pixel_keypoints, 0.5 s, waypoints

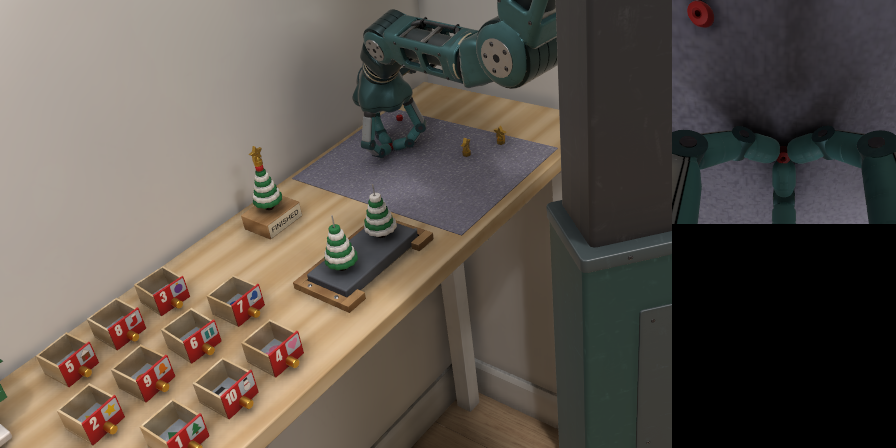R 95 -127 1496, 17 82 55, 37 47 -80, 9, tips 0 -13 136, 11 6 136, -11 6 136. Base. Camera 1592, -17 -81 -55

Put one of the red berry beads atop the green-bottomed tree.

R534278450542373450547380455t500503499i497498498m504498498 B500500500
